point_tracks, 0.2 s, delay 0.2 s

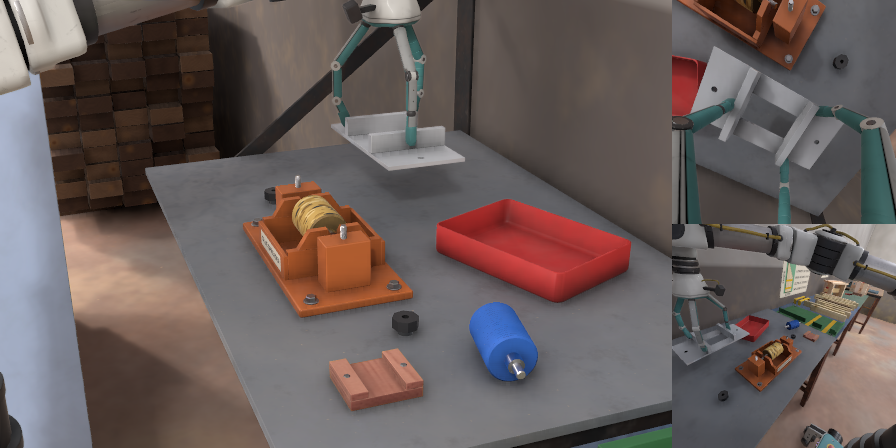R 75 -147 1341, 0 92 38, -32 -36 87, 118, tips 0 -84 198, 50 27 199, -47 28 200. Camera 1297, -2 -92 -38
0: (388.3, 38.9, 1.295)
1: (405.4, 134.8, 1.281)
2: (369.8, 109.5, 1.401)
3: (0.000, -0.084, 0.198)
4: (0.050, 0.027, 0.199)
5: (-0.047, 0.028, 0.200)

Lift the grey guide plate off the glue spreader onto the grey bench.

0: (389.3, 93.2, 1.329)
1: (404.8, 185.4, 1.322)
2: (373.8, 159.6, 1.429)
3: (0.000, -0.065, 0.201)
4: (0.048, 0.013, 0.198)
5: (-0.046, 0.014, 0.199)
